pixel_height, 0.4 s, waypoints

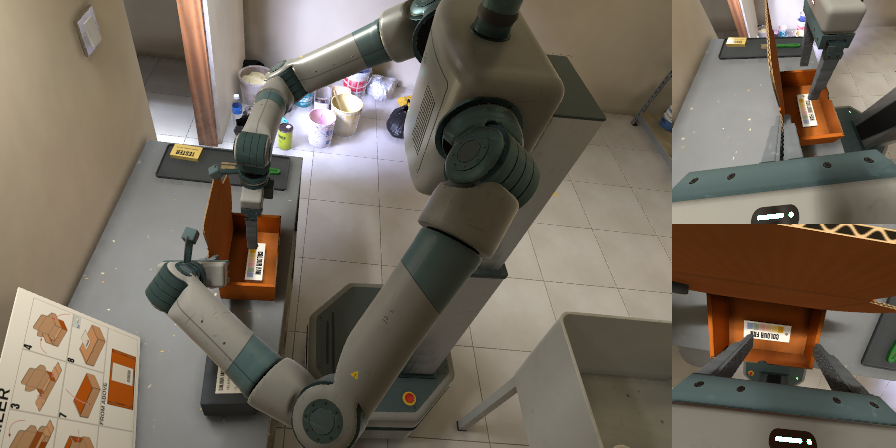R -105 901 729, 0 100 0, 0 0 100, 112. L -184 864 586, 7 70 71, 99 -11 1, 2. Base. Camera 1012, 9 76 64, 99 -12 0

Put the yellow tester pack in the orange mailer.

R258189112500505499484 L212260147499500500498 B500500500
